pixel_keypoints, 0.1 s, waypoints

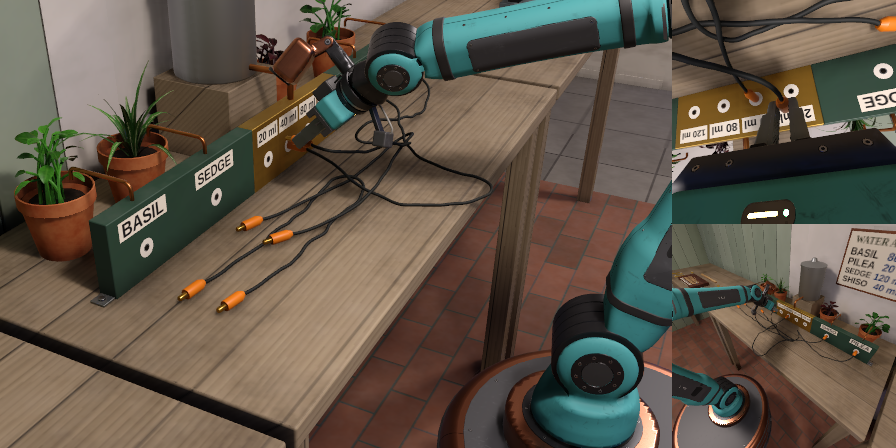R -52 -142 1323, -62 44 65, -48 44 -76, 14. Camera 627, 1 -87 -49

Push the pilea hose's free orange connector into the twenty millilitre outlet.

R511312498467369493461375500
